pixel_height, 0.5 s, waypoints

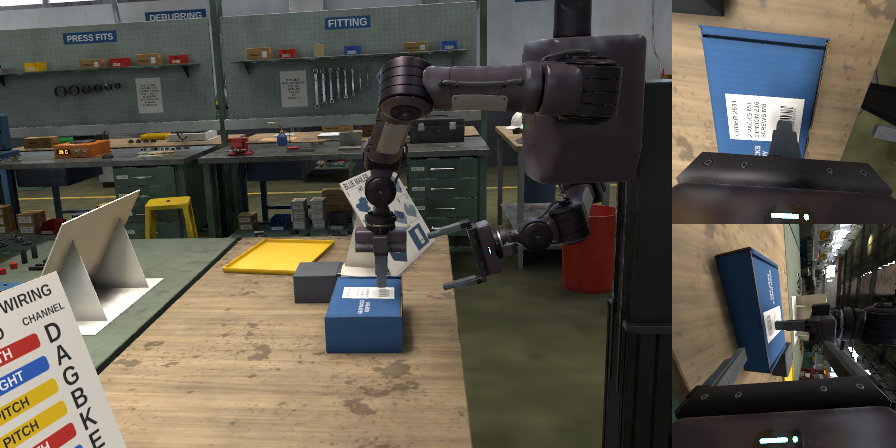R 210 425 1433, -96 26 9, -26 -96 3, 110. L 79 470 1441, -2 100 0, 100 2 -9, 0. Base. Camera 575, -1 23 97, 100 5 0

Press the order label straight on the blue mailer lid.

R440259150 L361248201500500500540 B500500500
